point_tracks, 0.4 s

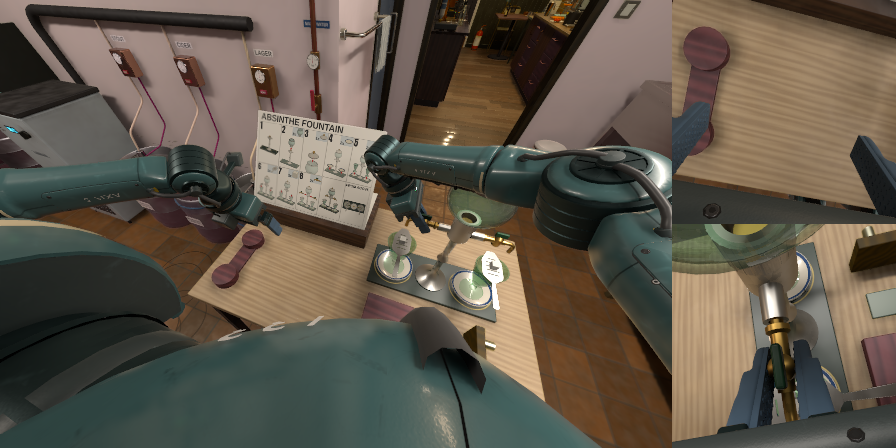R 216 2 547, 58 67 46, -33 71 -62, 17. L -192 -1 533, 12 38 92, 94 26 -23, 110. Base. Head 20 49. Camera 642, 0 -66 -75
0: (401.8, 187.0, 0.492)
1: (424.3, 218.5, 0.558)
2: (423.1, 229.1, 0.535)
10: (225.6, 198.3, 0.423)
11: (278.3, 229.7, 0.518)
12: (231.5, 215.6, 0.548)
base: (0.000, 0.000, 0.000)
head: (0.356, 0.850)

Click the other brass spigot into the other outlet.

0: (411.7, 189.2, 0.487)
1: (433.1, 222.1, 0.550)
2: (432.4, 230.2, 0.533)
10: (225.6, 198.3, 0.422)
11: (278.3, 229.8, 0.518)
12: (231.5, 215.6, 0.547)
base: (0.000, 0.000, 0.001)
